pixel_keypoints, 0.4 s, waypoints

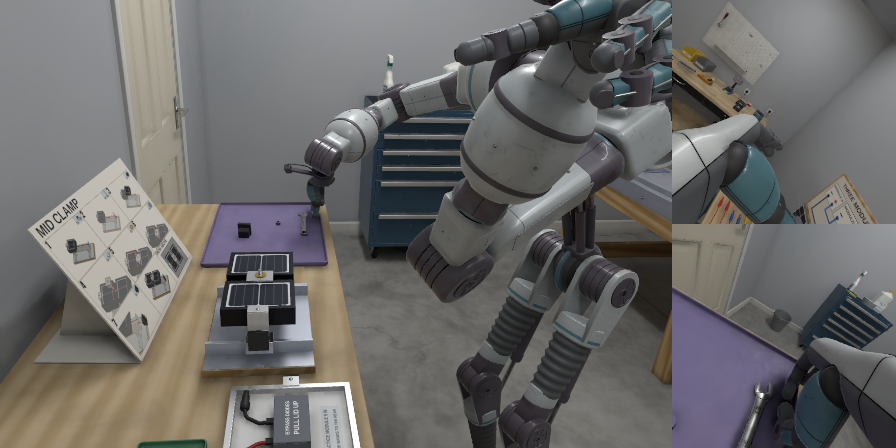R -64 -28 1610, -3 92 39, -1 -39 92, 0, tips 24 42 133, 27 70 135, 9 55 83. L 156 -130 404, -88 36 -31, -44 -35 83, 119, tips 21 14 152, 30 -130 154, 6 -130 154. Base. Camera 612, 3 -92 -39

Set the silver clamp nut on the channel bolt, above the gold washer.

R478422488478478489478475489t501503499i501496499m500500499 L801199500t500500500i500500500m500500500 B500500500
